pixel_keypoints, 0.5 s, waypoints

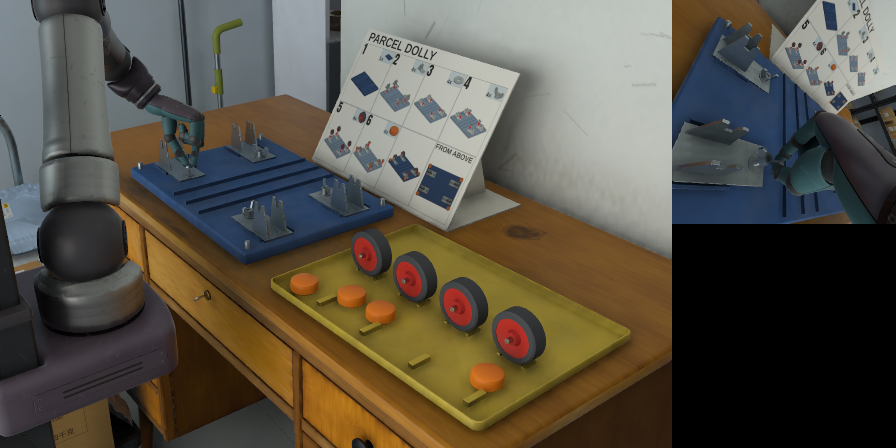R -284 -126 1603, 14 97 21, 97 -18 19, 0, tips 16 38 124, 17 52 126, 6 45 62, -10 43 56, -22 42 51. Base. Camera 661, 0 -90 -44

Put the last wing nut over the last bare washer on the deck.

R344312500349404501360402501t502509497i502490496m500500500r500500500l501499500 B500500500
